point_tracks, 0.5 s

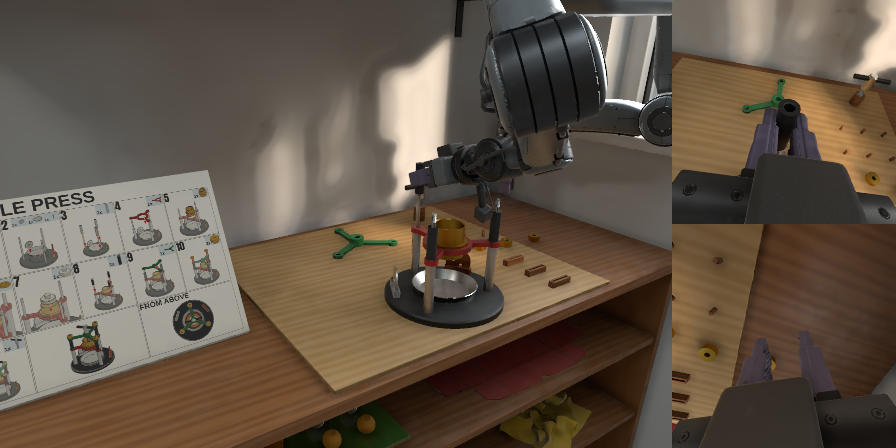R 444 -97 1330, 1 93 36, 52 -31 79, 30. L 165 -90 998, -48 7 88, 86 -18 48, 16. Base. Camera 505, -1 -93 -36
0: (511.0, 139.8, 1.288)
1: (503.1, 188.0, 1.311)
2: (508.1, 183.2, 1.350)
10: (462.3, 166.6, 0.893)
11: (426.8, 175.8, 1.007)
12: (412.4, 178.4, 0.990)
base: (0.000, 0.000, 0.000)

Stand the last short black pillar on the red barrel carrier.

0: (511.0, 139.8, 1.288)
1: (503.1, 188.0, 1.310)
2: (508.1, 183.2, 1.350)
10: (460.3, 190.0, 0.907)
11: (422.5, 197.1, 1.017)
12: (414.5, 198.7, 1.008)
